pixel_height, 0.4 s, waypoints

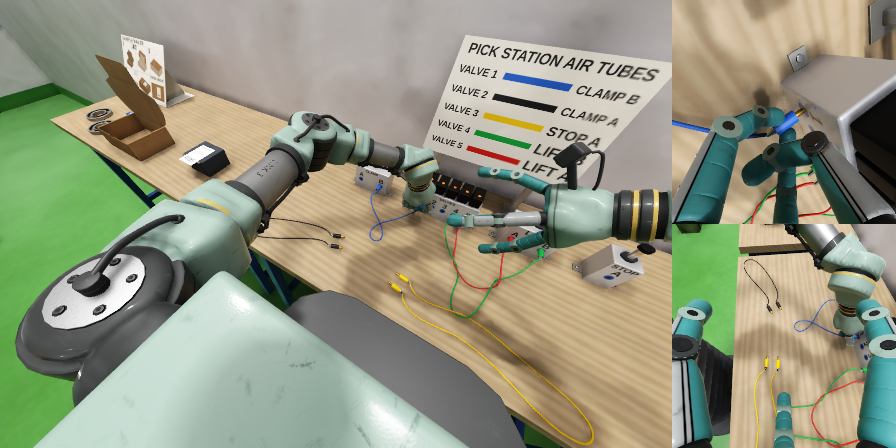R 246 297 253, -63 58 51, 77 40 50, 142, tips 0 -82 147, 71 41 147, -71 41 147. L 280 563 514, 33 91 25, 41 -37 83, 18, tips 0 -28 100, 12 -1 145, -12 -2 145. Base. Head 33 52. Camera 615, 0 79 61, 100 0 0

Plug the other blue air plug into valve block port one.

R476213318 L419205051510500517485t500500500i485501493m515501493 B500500500
